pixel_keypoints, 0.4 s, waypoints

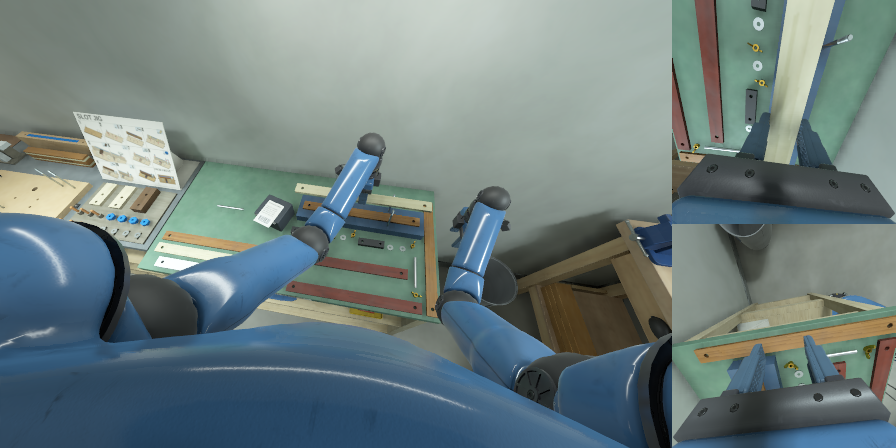R 433 47 809, 0 51 86, -16 85 -50, 54. L 99 -102 814, 0 50 87, 19 -85 49, 39. Base. Camera 854, 0 -51 -86

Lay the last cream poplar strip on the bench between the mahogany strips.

R625493501608506501610533501 L520473473518497467517504491 B500500500
